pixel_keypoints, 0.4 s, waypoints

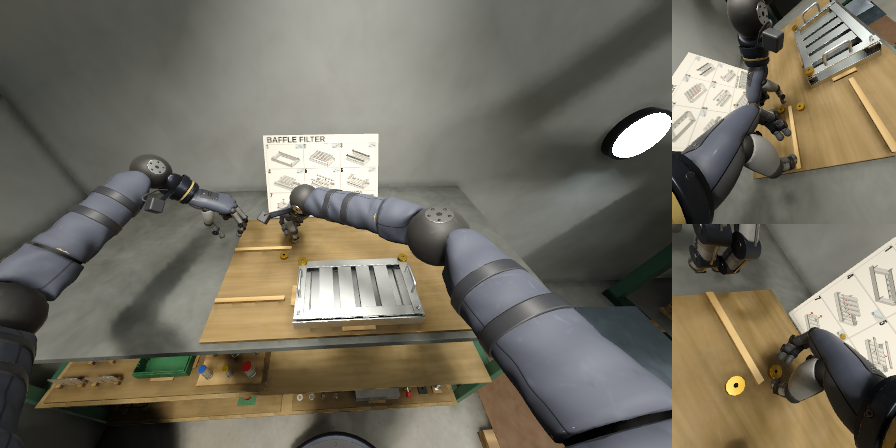R -145 36 730, 0 76 65, -54 -55 64, 32, tips 15 23 124, 24 70 125, 6 70 125, -10 40 66, -22 39 60. L -296 23 626, 0 76 65, -96 19 -22, 30, tips 15 -24 124, 24 -69 125, 7 -70 126, -10 -40 66, -21 -39 59. Base. Camera 1400, 0 -76 -65

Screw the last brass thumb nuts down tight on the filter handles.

R451478520459529518453515517t500501500i500500500m500500500r500500499l500500500 L379457500387514502401508499t500499500i500500500m500499500r500500500l500500500 B500500500
